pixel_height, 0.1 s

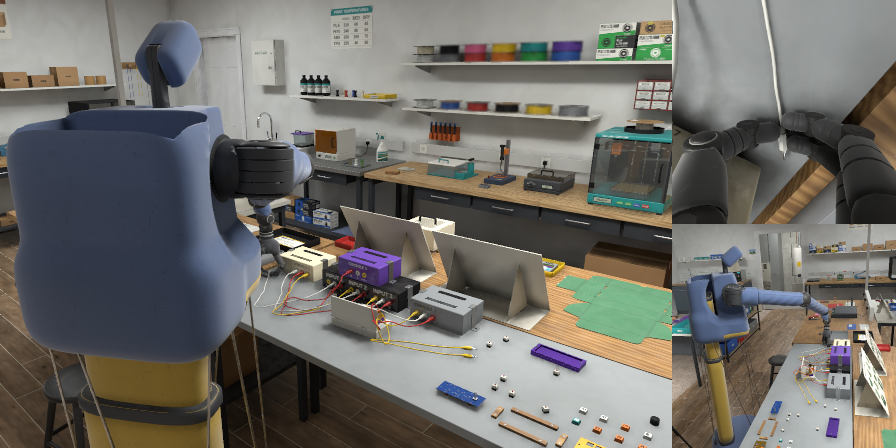R -305 888 2111, 0 100 0, -98 0 21, 4, tips 0 -16 158, 15 6 160, -15 14 160. Base. Camera 890, 0 30 95, 100 1 0

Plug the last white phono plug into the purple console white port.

R267274005500500500496t500503499i500499499m500497499 B500500500
